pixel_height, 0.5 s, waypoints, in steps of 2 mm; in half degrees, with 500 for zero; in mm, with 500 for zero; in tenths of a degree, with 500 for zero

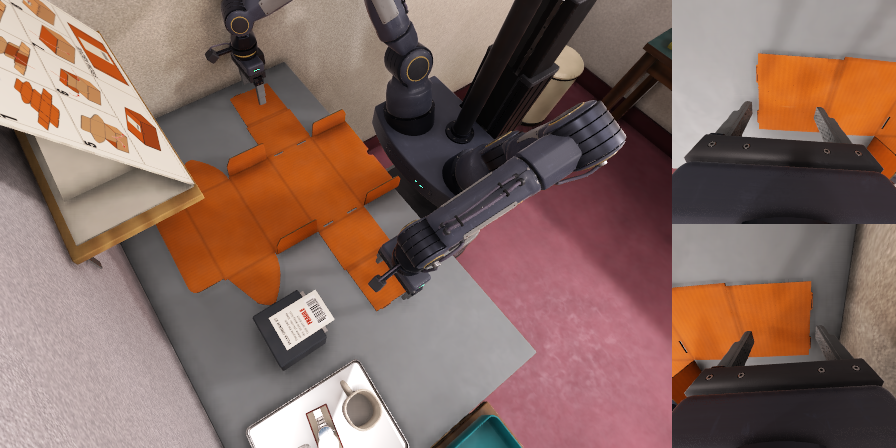R -195 843 835, 4 100 -5, -55 7 83, 90. L 176 843 278, -4 100 5, -55 -6 83, 90. Base. Camera 1685, 5 90 44, 100 -5 0

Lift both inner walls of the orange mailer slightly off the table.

R254095409 L390279409 B500500500
